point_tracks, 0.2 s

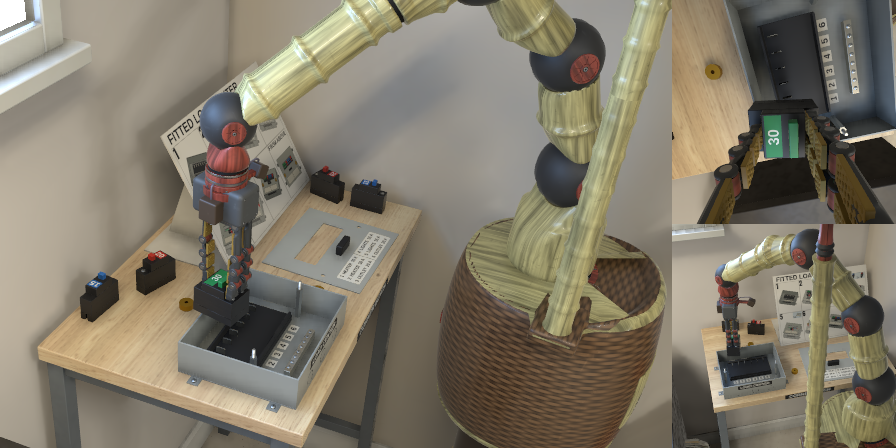R -182 85 1358, -10 84 54, 86 35 -38, 43. Camera 975, 10 -84 -53
0: (224.2, 212.8, 1.293)
1: (205.9, 268.5, 1.370)
2: (237.6, 283.1, 1.346)

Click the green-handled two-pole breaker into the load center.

0: (238.7, 217.5, 1.285)
1: (220.7, 276.2, 1.356)
2: (251.1, 285.7, 1.343)
